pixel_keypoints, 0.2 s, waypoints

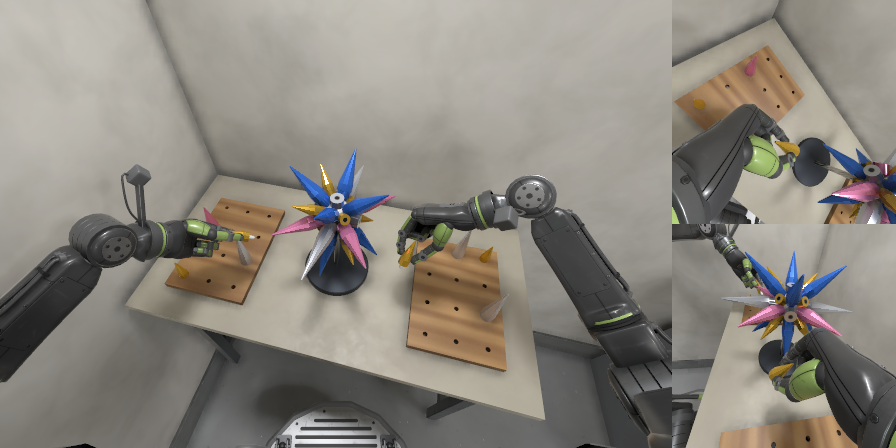R 142 57 587, -40 79 47, -77 -56 30, 5, tips 15 33 124, 15 62 125, 7 45 63, -10 42 56, -22 42 51. L -205 24 618, 89 14 44, 43 12 -90, 5, tips 15 -33 124, 16 -61 125, 7 -45 63, -10 -42 56, -22 -42 51. Base. Head 0 52. Camera 1417, 0 -62 -79

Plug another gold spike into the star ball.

R605440512570521498562512497t501512497i502490496m500500500r500501499l501499501 L345530517410525489411523483t501488496i502511496m500500500r499500500l500500500 B500500500 E500500
